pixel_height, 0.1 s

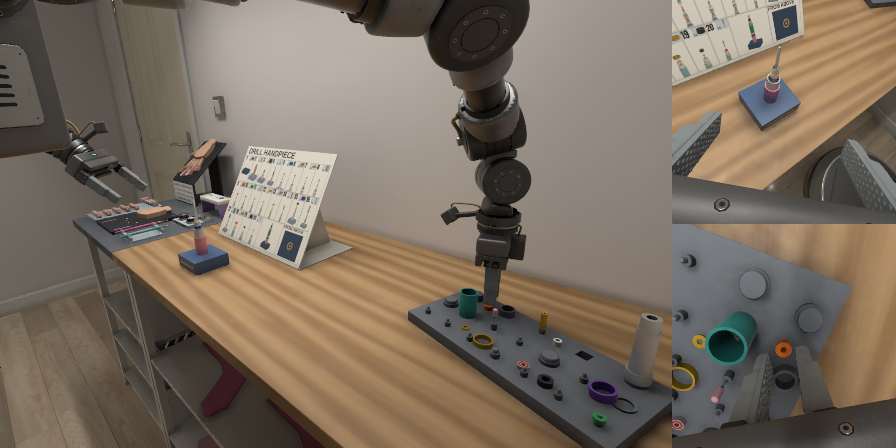R 260 339 598, 0 100 0, 48 0 87, 23. L -506 180 882, 74 68 -1, -2 0 -100, 110. Camera 390, -2 31 95, 100 5 0

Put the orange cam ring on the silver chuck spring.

R489300037500499500500 L128190210
